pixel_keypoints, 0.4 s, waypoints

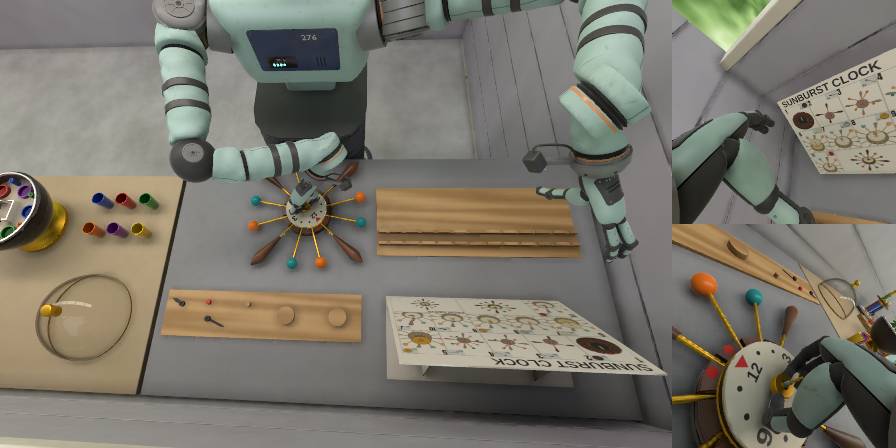R -83 -44 927, 6 36 93, -83 53 -15, 10, tips 14 23 90, 15 55 91, 6 37 57. L 370 1 531, 6 36 93, -57 -75 32, 81, tips 13 28 92, 18 -107 92, 4 -108 93. Base. Camera 1619, -6 -35 -93

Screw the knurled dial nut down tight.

R462445499473476495465473504t501505499i501494498m500500497 L789449501t500500500i500500500m500500500 B500500500
